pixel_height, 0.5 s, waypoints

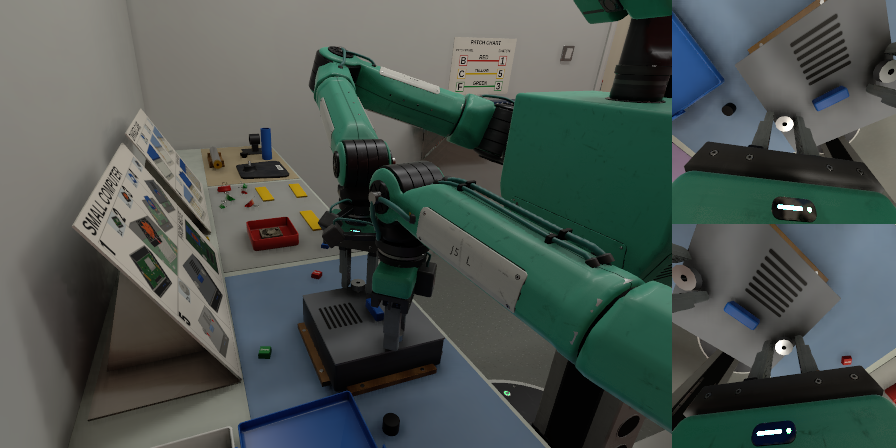R 43 361 579, 1 100 -1, -93 1 37, 33. L 88 362 450, 0 100 0, 35 0 93, 31. Base. Camera 430, 1 40 92, 100 -1 0

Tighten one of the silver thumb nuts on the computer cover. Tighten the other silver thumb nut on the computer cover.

R357282068500532500467 L394331068500532500469 B500500500
